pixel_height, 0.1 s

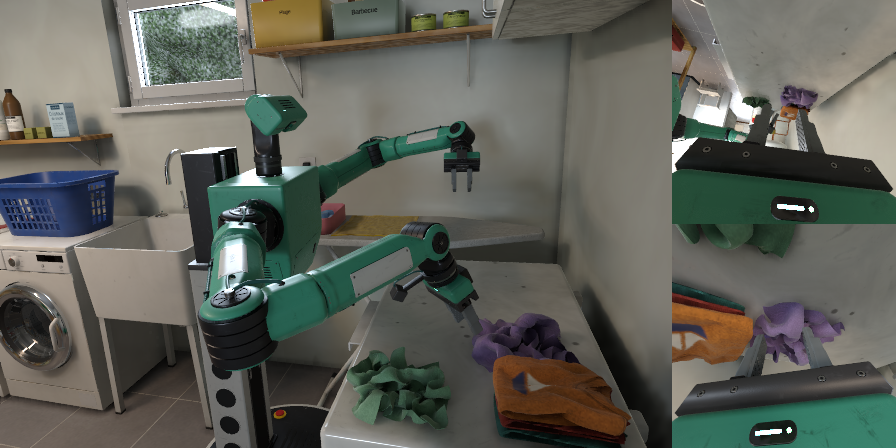R 236 447 840, 43 89 16, -35 1 94, 48. L 373 287 1404, -17 71 -69, 97 0 -23, 33. Base. Camera 551, -2 26 97, 100 6 0

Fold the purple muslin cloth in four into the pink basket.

R469332077500502500497 L461186265 B500500500
